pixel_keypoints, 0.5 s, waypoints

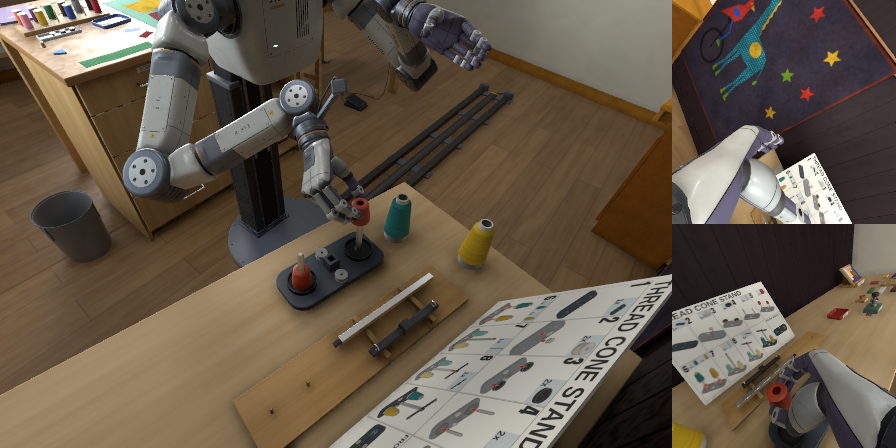R 38 -30 665, 69 67 26, -40 66 -64, 26, tips 15 25 124, 24 66 125, 6 66 125, -10 43 56, -22 41 51. L 219 -336 675, -4 74 -67, -97 -19 -15, 96, tips 15 12 123, 21 -106 124, 4 -106 125, -13 -107 122, -28 -104 102. Base. Camera 601, 2 -69 -73

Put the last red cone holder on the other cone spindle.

R477429550523489543517505558t501519495i499492498m499491497r500500500l501499501 L607192500 B500500500
